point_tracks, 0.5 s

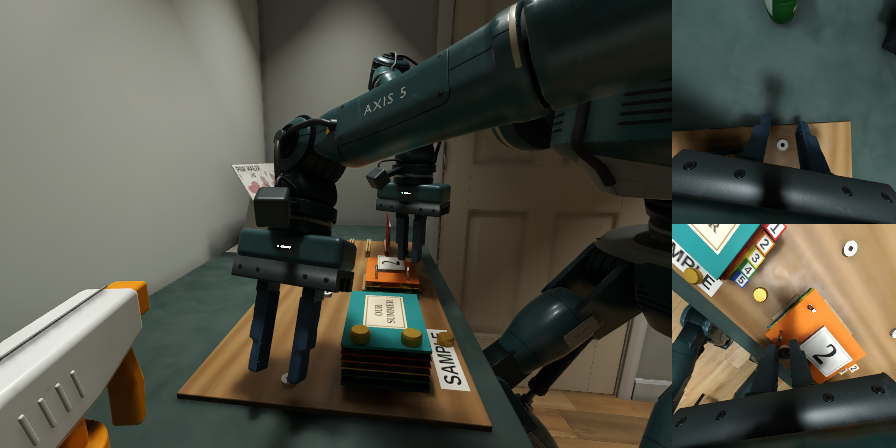R 127 51 532, 0 98 21, -79 -13 60, 15. L -54 130 292, -14 98 -15, -92 -8 38, 32. Base. Camera 887, 0 -98 -21
0: (411.9, 182.6, 0.507)
1: (418.2, 254.6, 0.522)
2: (399.3, 250.9, 0.542)
10: (298.0, 235.4, 0.310)
11: (255.1, 354.1, 0.302)
12: (302.0, 367.5, 0.282)
base: (0.000, 0.000, 0.000)

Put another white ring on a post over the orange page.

0: (410.0, 186.0, 0.496)
1: (415.2, 259.1, 0.512)
2: (398.2, 255.6, 0.531)
10: (304.8, 229.1, 0.338)
11: (265.8, 337.5, 0.330)
12: (309.1, 348.6, 0.310)
